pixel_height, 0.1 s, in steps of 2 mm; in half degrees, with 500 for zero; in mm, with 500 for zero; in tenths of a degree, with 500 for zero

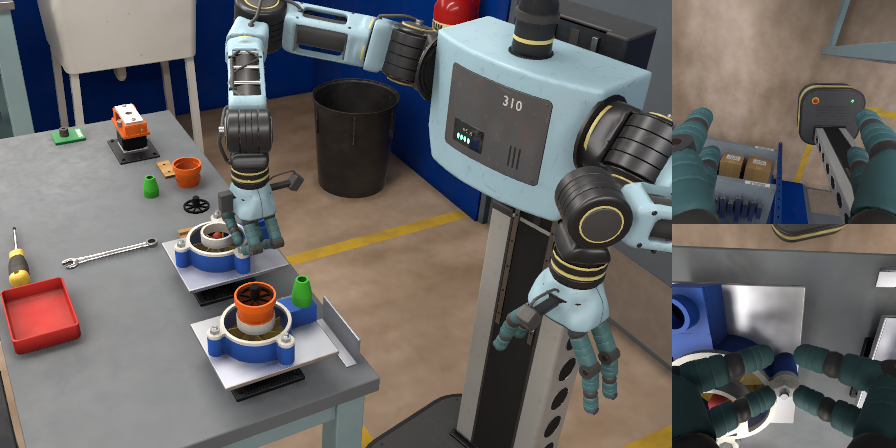R -116 741 1061, 0 100 0, 50 0 -87, 12, tips 19 -14 109, 19 14 109, -19 14 109, -19 -14 109. L 281 636 691, 0 100 0, -64 0 77, 112, tips 19 66 131, 19 -66 131, -19 -66 131, -19 66 131. Base. Camera 1682, 2 54 84, 100 -3 0

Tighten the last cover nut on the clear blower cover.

R248248470500437500501t500500500i500500500m500500500r500500500 L553363523 B500500500
